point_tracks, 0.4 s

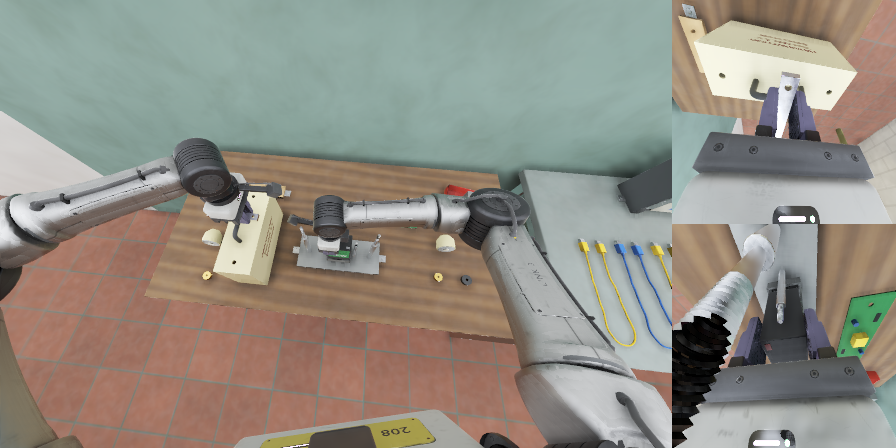R -14 54 651, 0 41 91, 11 -91 40, 47. L -224 -23 535, 0 41 91, -10 91 -41, 17. Base. Head -7 66. Camera 738, 0 -41 -91
0: (329.1, 225.2, 0.542)
1: (328.7, 252.7, 0.638)
2: (331.3, 231.0, 0.665)
10: (217.2, 185.1, 0.425)
11: (239.1, 220.3, 0.527)
12: (243.4, 206.7, 0.542)
base: (0.000, 0.000, 0.000)
head: (-0.115, 1.151)

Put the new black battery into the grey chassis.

0: (329.0, 226.3, 0.550)
1: (329.0, 251.6, 0.648)
2: (331.3, 233.4, 0.671)
10: (217.2, 184.8, 0.425)
11: (240.1, 216.9, 0.530)
12: (242.4, 209.4, 0.539)
